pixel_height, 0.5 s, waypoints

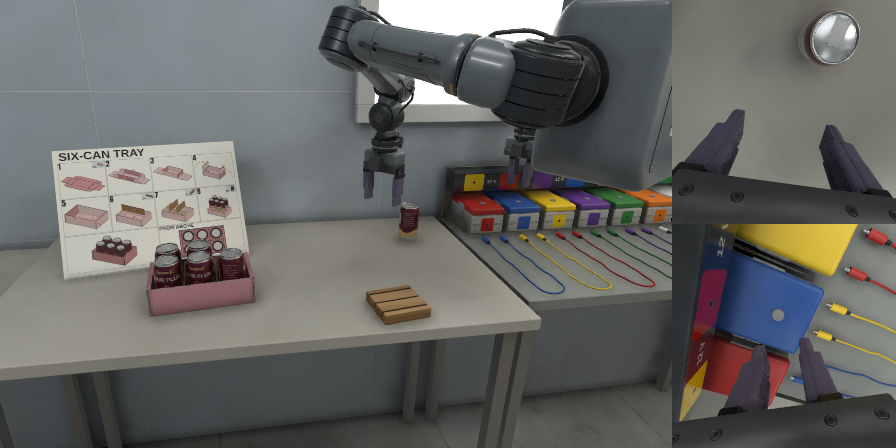R 531 362 1283, 0 100 0, 66 0 -75, 32. L 126 372 1149, 0 100 0, 76 0 -65, 78. Base. Camera 511, 1 36 93, 100 -2 0

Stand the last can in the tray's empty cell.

R518180149 L411191138501505500500 B500500500
